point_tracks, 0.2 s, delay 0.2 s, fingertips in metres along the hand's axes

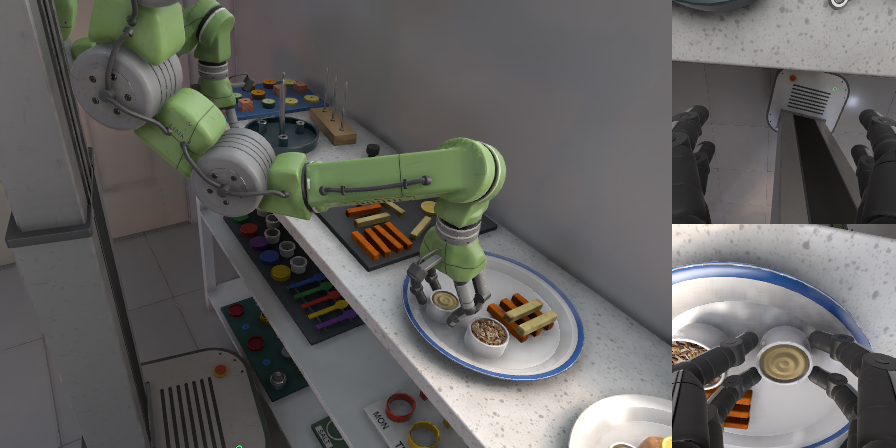R 175 126 772, 3 77 64, -66 -47 59, 43, tips 19 -30 147, 18 30 147, -18 30 146, -18 -30 147. L -265 -185 1074, -9 81 58, 56 52 -64, 126, tips 18 74 147, 18 -74 147, -18 -74 147, -18 74 147. Base. Camera 565, 9 -81 -58
0: (452.8, 246.4, 0.695)
1: (459.4, 312.4, 0.754)
2: (428.1, 290.3, 0.791)
3 thumb: (0.019, -0.030, 0.147)
4 index: (0.018, 0.030, 0.147)
5 middle: (-0.018, 0.030, 0.146)
6 ring: (-0.018, -0.030, 0.147)
10: (213.4, 88.4, 1.004)
11: (230.4, 154.6, 1.027)
12: (204.1, 127.7, 1.121)
13 thumb: (0.018, 0.074, 0.147)
14 index: (0.018, -0.074, 0.147)
15 middle: (-0.018, -0.074, 0.147)
16 ring: (-0.018, 0.074, 0.147)
base: (0.000, 0.000, 0.000)

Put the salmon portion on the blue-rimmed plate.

0: (457.1, 231.4, 0.680)
1: (464.3, 300.6, 0.737)
2: (430.7, 277.6, 0.776)
3 thumb: (0.019, -0.031, 0.147)
4 index: (0.018, 0.032, 0.147)
5 middle: (-0.018, 0.031, 0.146)
6 ring: (-0.018, -0.031, 0.147)
10: (213.3, 88.3, 1.004)
11: (230.2, 154.5, 1.027)
12: (204.0, 127.7, 1.121)
